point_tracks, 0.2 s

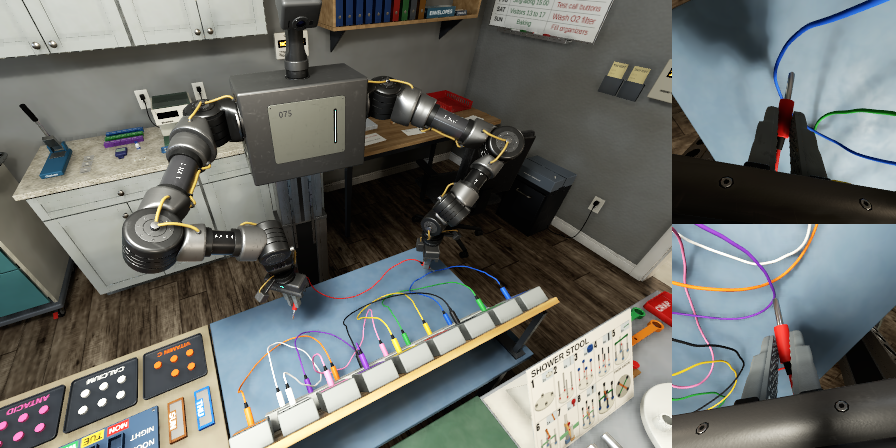R -123 231 933, 14 74 66, -92 -15 36, 13. L 326 143 1142, 4 73 68, -12 68 -72, 12. Base. Camera 944, -1 -77 -64
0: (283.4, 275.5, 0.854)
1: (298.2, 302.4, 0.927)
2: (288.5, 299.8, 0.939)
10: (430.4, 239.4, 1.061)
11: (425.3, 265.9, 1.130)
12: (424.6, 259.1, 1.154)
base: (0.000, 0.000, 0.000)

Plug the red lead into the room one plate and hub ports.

0: (299.5, 267.9, 0.855)
1: (315.8, 293.1, 0.931)
2: (309.7, 292.3, 0.939)
10: (437.5, 236.9, 1.044)
11: (428.0, 264.4, 1.110)
12: (427.8, 260.5, 1.126)
